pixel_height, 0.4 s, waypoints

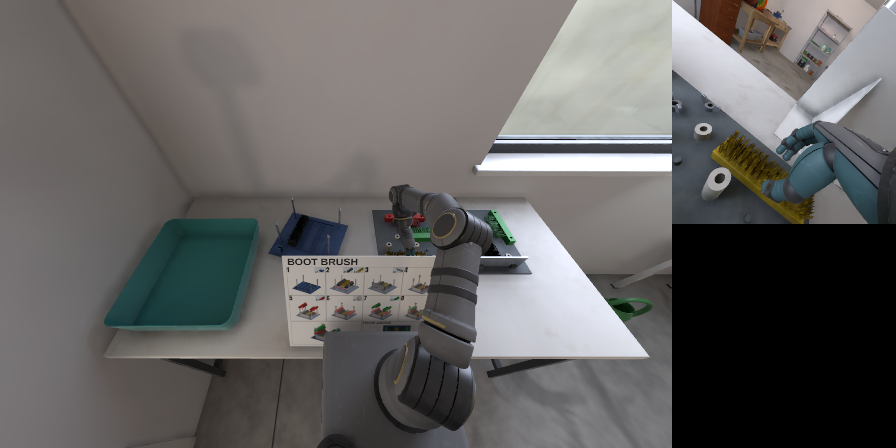R 259 685 442, 18 98 0, 0 0 -100, 36, tips 13 15 104, 20 63 105, 6 64 105. Base. Head 0 50. Camera 749, 0 77 64, 100 0 0

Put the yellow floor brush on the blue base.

R406254045499501500501t500500500i500500500m500500500 B500500500
